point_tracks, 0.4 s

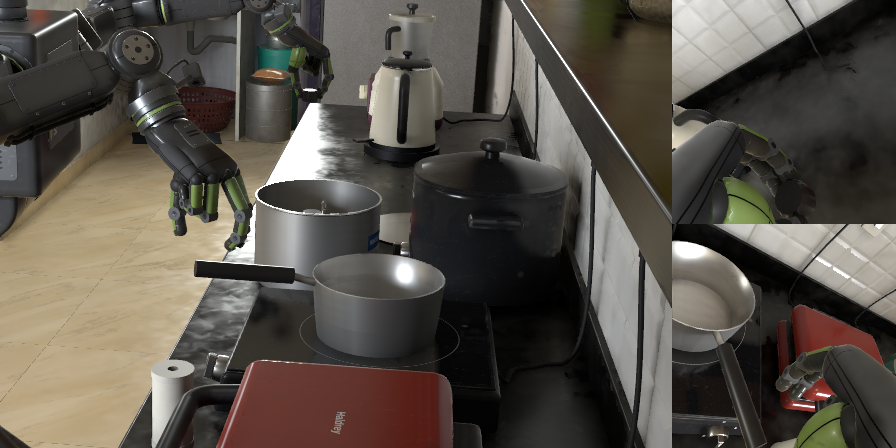R -155 9 1349, -4 95 30, 86 19 -47, 64, tips 15 7 124, 24 86 125, 7 86 125, -10 40 66, -21 39 60. L -53 -272 2293, -4 95 30, -95 6 -29, 22, tips 15 -27 124, 25 -65 126, 6 -63 125, -10 -43 56, -22 -42 51. Base. Camera 635, 4 -95 -30
0: (207.5, 133.4, 1.313)
1: (178.7, 224.2, 1.369)
2: (235.3, 237.5, 1.329)
3: (0.015, 0.007, 0.124)
4: (0.024, 0.086, 0.125)
5: (0.007, 0.086, 0.125)
6: (-0.010, 0.040, 0.066)
7: (-0.021, 0.039, 0.060)
10: (310.9, 31.5, 2.257)
11: (299.1, 90.5, 2.287)
12: (318.9, 90.1, 2.299)
13: (0.015, -0.027, 0.124)
14: (0.025, -0.065, 0.126)
15: (0.006, -0.063, 0.125)
16: (-0.010, -0.043, 0.056)
17: (-0.022, -0.042, 0.051)
base: (0.000, 0.000, 0.000)

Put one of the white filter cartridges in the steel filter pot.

0: (181.6, 180.2, 1.226)
1: (157.8, 273.2, 1.289)
2: (206.4, 293.0, 1.235)
5: (0.007, 0.087, 0.125)
10: (311.0, 31.4, 2.257)
11: (302.7, 90.4, 2.289)
12: (315.4, 90.2, 2.297)
13: (0.017, -0.041, 0.121)
14: (0.022, -0.055, 0.123)
15: (0.006, -0.059, 0.124)
16: (-0.010, -0.043, 0.055)
